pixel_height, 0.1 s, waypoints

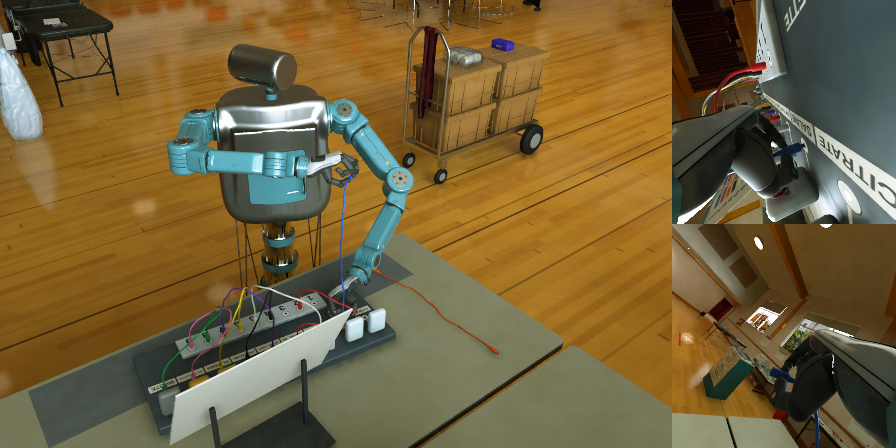R 52 763 1451, 74 67 0, 67 -74 -1, 2, tips 18 34 107, 18 57 108, 6 45 62. L 25 1187 1340, 13 54 -83, 99 1 16, 1, tips 17 -34 106, 19 -55 108, 6 -45 63. Base. Camera 1244, 0 53 85, 100 0 0

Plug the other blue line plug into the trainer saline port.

R353179482500501500498t500507497i501494497m500500500 L343322053500501500499t502487493i503515491m500500500 B500500500
